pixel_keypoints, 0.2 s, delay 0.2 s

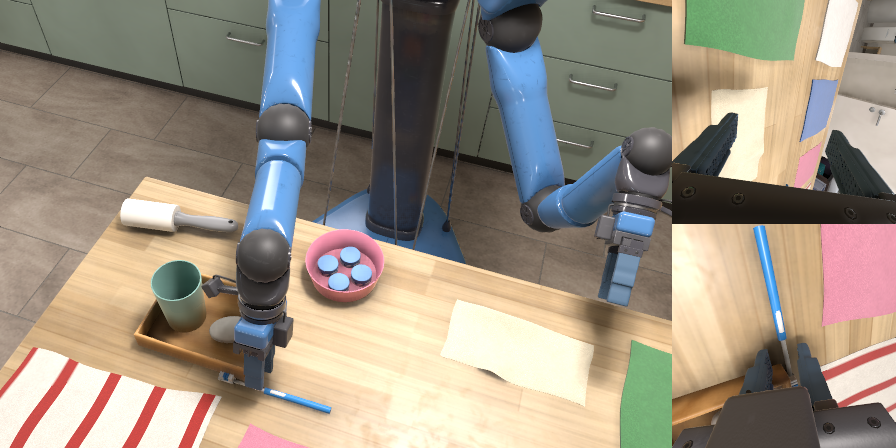R -121 233 1036, -9 85 52, -28 48 -83, 30. L 424 107 1008, -24 97 1, -26 -5 -96, 94. Camera 1863, 1 -64 -77

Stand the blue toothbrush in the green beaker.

R425649514428722511418750515 L793490500
